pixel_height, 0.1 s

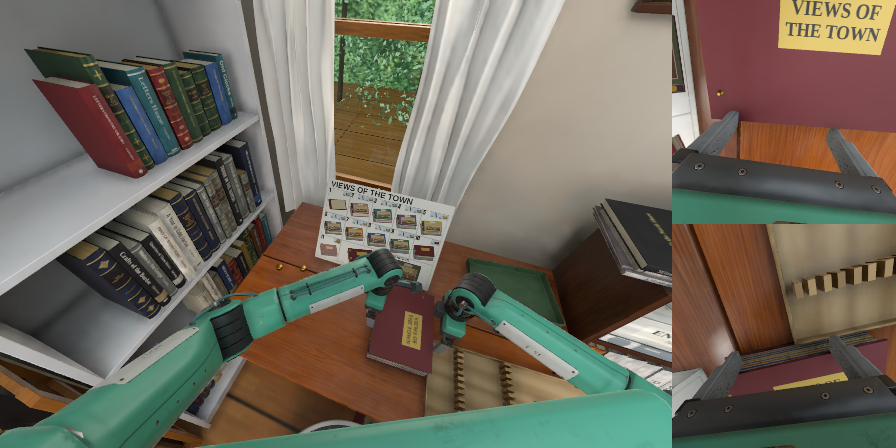R 308 716 294, -6 100 1, -36 -1 -93, 109. L 135 711 362, 5 100 4, -39 6 -92, 110. Base. Head -6 45. Camera 775, 1 71 70, 100 -2 0

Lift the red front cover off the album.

R435331048501503502501 L376310050493496500500 B500500500 E500501
